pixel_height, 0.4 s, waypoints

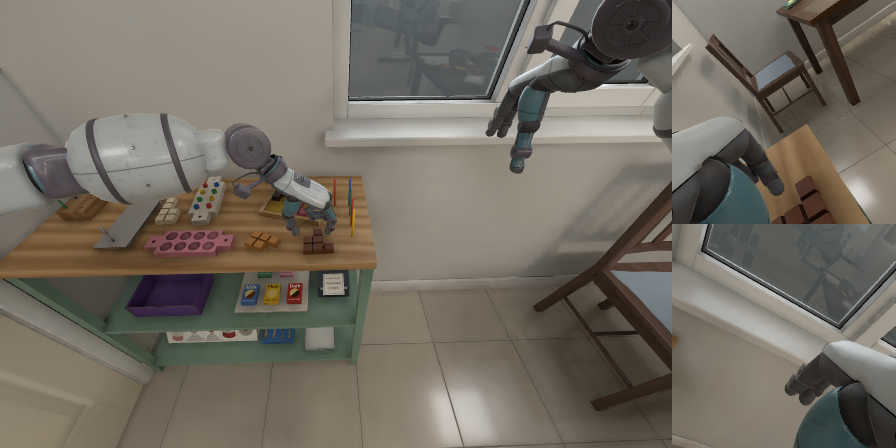R 335 239 465, 0 100 0, 17 0 99, 119, tips 21 -14 152, 30 130 154, 6 130 155. L -61 463 451, -1 100 1, -100 -1 -6, 39, tips 21 -18 153, 21 -99 155, 9 -55 92. Base. Camera 520, 0 70 71, 100 0 0

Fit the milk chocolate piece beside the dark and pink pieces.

R505144280 L312237025500497499501t500500500i500500500m500500500
